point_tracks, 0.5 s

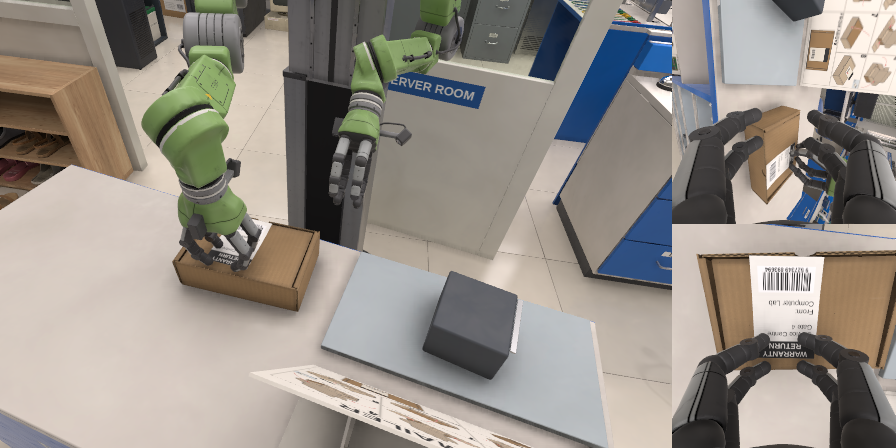R -183 49 651, -3 64 77, 97 19 -12, 30, tips 18 -23 147, 18 23 147, -18 23 146, -18 -24 146. L 18 -51 686, -21 97 -11, -10 -14 -98, 50, tips 18 33 146, 18 -33 147, -18 -33 147, -18 33 146. Base. Camera 573, 6 -73 -68
0: (209.8, 203.2, 0.559)
1: (211.2, 249.2, 0.654)
2: (239.5, 255.3, 0.648)
3: (0.018, -0.023, 0.147)
4: (0.018, 0.023, 0.147)
5: (-0.018, 0.023, 0.146)
6: (-0.018, -0.024, 0.146)
10: (359.5, 129.5, 0.700)
11: (343.8, 189.5, 0.652)
12: (347.0, 198.0, 0.720)
13: (0.018, 0.033, 0.146)
14: (0.018, -0.033, 0.147)
15: (-0.018, -0.033, 0.147)
16: (-0.018, 0.033, 0.146)
base: (0.000, 0.000, 0.000)

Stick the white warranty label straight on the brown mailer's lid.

0: (208.6, 210.6, 0.562)
1: (210.4, 254.4, 0.658)
2: (238.7, 260.6, 0.652)
3: (0.018, -0.023, 0.146)
4: (0.018, 0.024, 0.147)
5: (-0.018, 0.023, 0.147)
6: (-0.018, -0.021, 0.147)
10: (359.2, 130.6, 0.698)
11: (343.5, 190.9, 0.650)
12: (346.7, 199.2, 0.719)
14: (0.018, -0.032, 0.147)
15: (-0.018, -0.032, 0.147)
16: (-0.018, 0.032, 0.146)
